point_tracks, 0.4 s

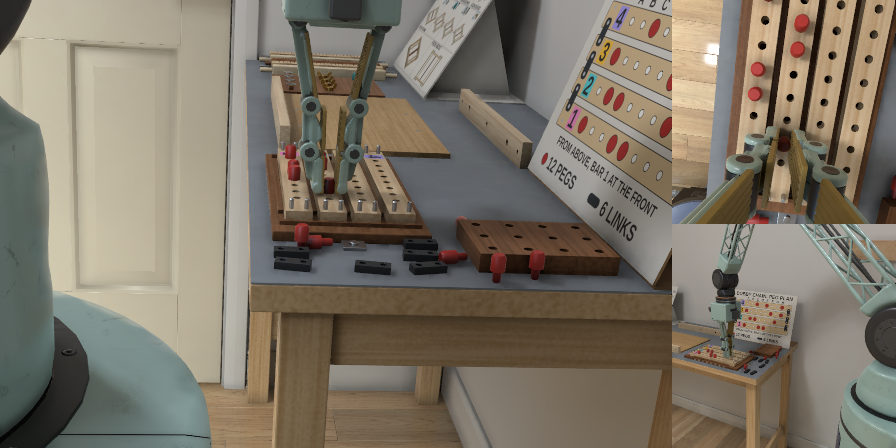R -7 -60 1046, -6 95 31, 99 3 11, 12. Camera 327, 6 -95 -32
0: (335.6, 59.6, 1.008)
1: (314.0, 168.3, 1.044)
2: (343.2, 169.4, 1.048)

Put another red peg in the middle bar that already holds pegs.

0: (335.5, 59.7, 1.008)
1: (308.8, 168.2, 1.044)
2: (348.2, 169.6, 1.048)
